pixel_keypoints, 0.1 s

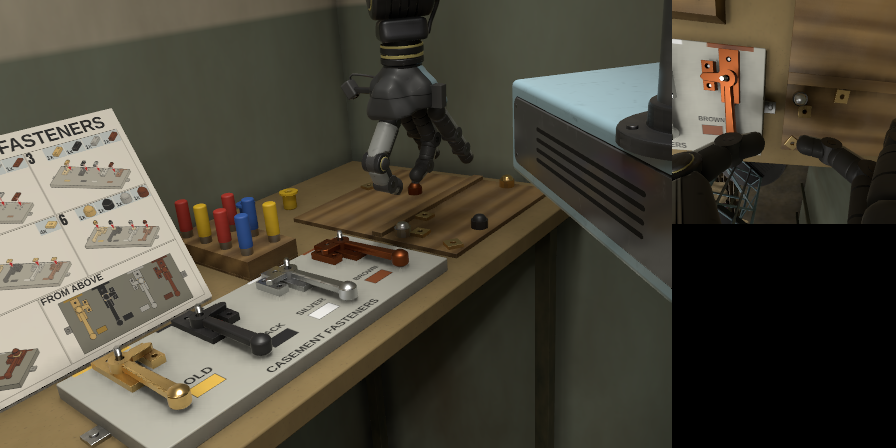R 106 -59 957, 8 92 39, 63 -35 70, 35, tips 0 -34 158, 30 124 158, 0 24 160, -30 125 157. Base. Camera 401, -11 -93 -35

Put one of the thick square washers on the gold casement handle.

R571323513565448516582433510t500506500i500501499m500500500r500500500 B500500500
